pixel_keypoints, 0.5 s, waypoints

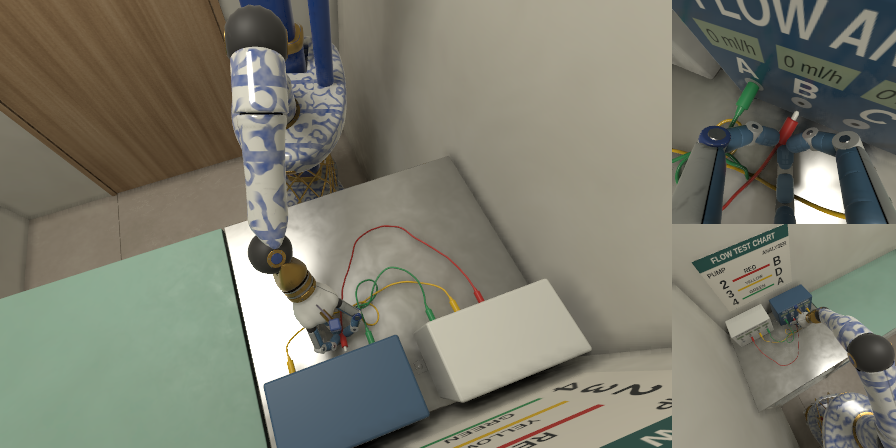R 13 231 669, 49 73 47, -87 44 22, 6, tips 0 -14 133, 5 9 132, -7 6 131. Base. Camera 731, -4 -43 -90

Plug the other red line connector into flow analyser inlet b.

R476621476511669488502675486t500510494i493490492m509493493
